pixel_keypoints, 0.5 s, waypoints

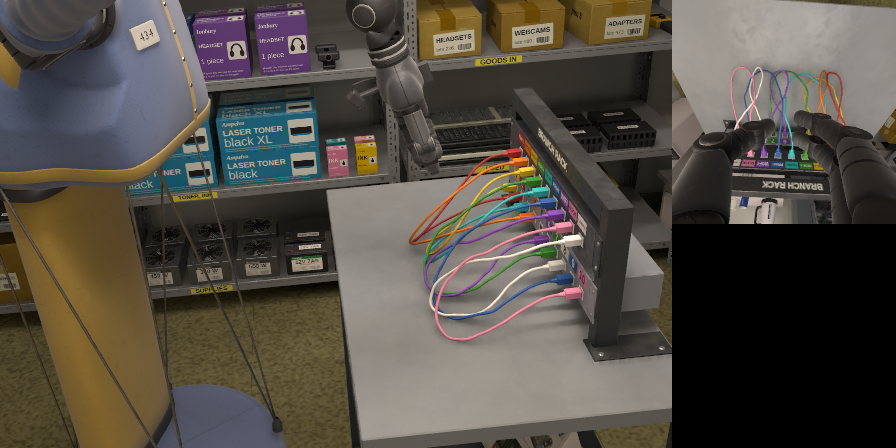R 151 -111 1292, 37 80 47, -7 -49 87, 22, tips 0 -23 177, 15 22 178, -15 22 178. Base. Camera 802, -7 -87 -49

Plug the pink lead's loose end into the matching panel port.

done
